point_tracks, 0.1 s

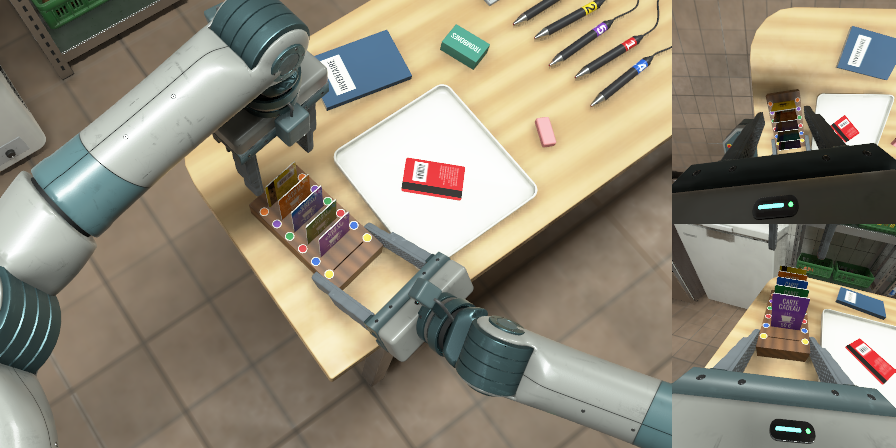R 17 45 956, -60 -38 70, 71 -66 25, 88. L -70 -76 885, -1 36 93, 71 -66 26, 74. Camera 936, 0 -35 -94
0: (408.2, 297.3, 0.872)
1: (319.0, 284.3, 0.943)
2: (375.6, 230.1, 0.970)
10: (270.9, 112.8, 0.773)
11: (305.6, 137.6, 0.897)
12: (250.2, 185.7, 0.873)

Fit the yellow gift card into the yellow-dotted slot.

0: (408.4, 297.4, 0.872)
1: (320.8, 282.8, 0.943)
2: (374.3, 231.6, 0.969)
10: (271.8, 116.3, 0.780)
11: (306.1, 140.3, 0.905)
12: (251.2, 188.1, 0.881)
